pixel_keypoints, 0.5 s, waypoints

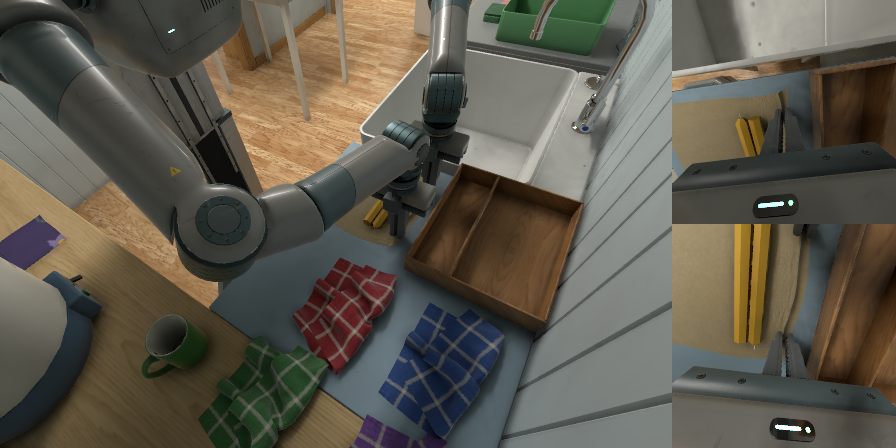R 144 17 783, 11 58 80, 83 39 -40, 7. L 236 -99 855, 11 59 80, 83 39 -40, 5. Base. Camera 669, -11 -58 -81

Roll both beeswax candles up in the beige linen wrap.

R560460505552505506565514502 L596387502596443501584437504 B499500500
